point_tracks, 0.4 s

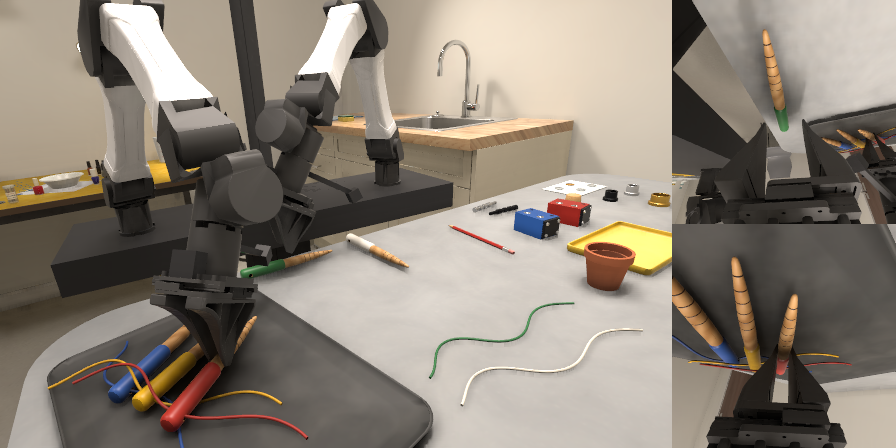R -134 153 447, -9 98 -17, 95 3 -30, 15. L -89 32 683, -40 91 7, 46 27 -85, 48. Camera 312, -6 -94 -34
0: (234.2, 251.6, 0.467)
1: (208.2, 351.4, 0.453)
2: (233.7, 355.4, 0.442)
10: (312.0, 179.3, 0.675)
11: (292.4, 247.2, 0.655)
12: (279.1, 235.3, 0.712)

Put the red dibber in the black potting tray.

0: (234.1, 251.6, 0.467)
1: (209.8, 351.6, 0.452)
2: (231.8, 355.0, 0.443)
10: (308.0, 179.9, 0.675)
11: (288.1, 247.6, 0.655)
12: (275.5, 235.9, 0.713)
